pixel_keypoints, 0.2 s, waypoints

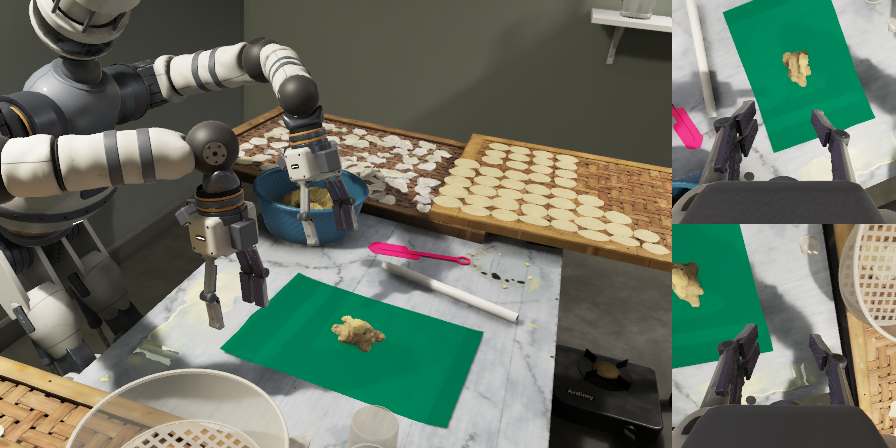R -143 116 881, 7 93 37, -59 34 -73, 65. L -11 9 1065, 22 96 19, -70 29 -66, 70. Camera 1369, 7 -89 -46

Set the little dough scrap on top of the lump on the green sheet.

R388503500 L477400501473513502509491502
